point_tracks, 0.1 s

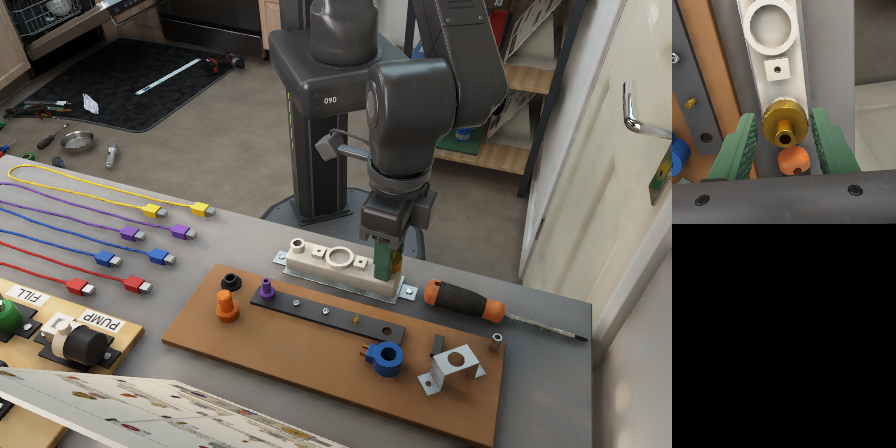R 69 43 645, 0 74 68, 40 -62 67, 42. Camera 527, 0 -74 -67
0: (396.1, 182.9, 0.564)
1: (380.3, 273.1, 0.624)
2: (396.3, 241.1, 0.666)

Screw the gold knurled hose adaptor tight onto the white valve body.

0: (395.8, 182.6, 0.565)
1: (392.0, 274.5, 0.622)
2: (385.1, 239.8, 0.668)
